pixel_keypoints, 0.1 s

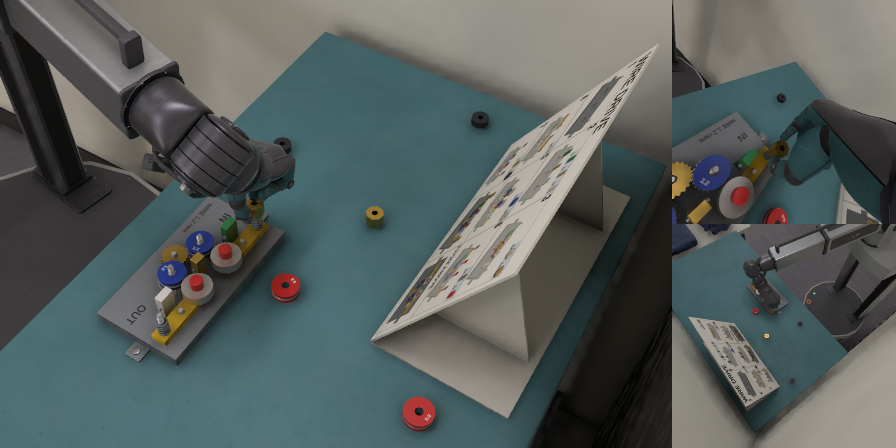R -110 -28 1075, 0 64 77, 31 -73 61, 11, tips 16 26 122, 15 70 123, 6 34 82, -9 30 73, -18 31 64. Base. Camera 890, 1 -63 -77

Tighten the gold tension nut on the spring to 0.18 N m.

R410372499417478501418457499t499504500i500499500m500502505r500502504l500502507 B500500500
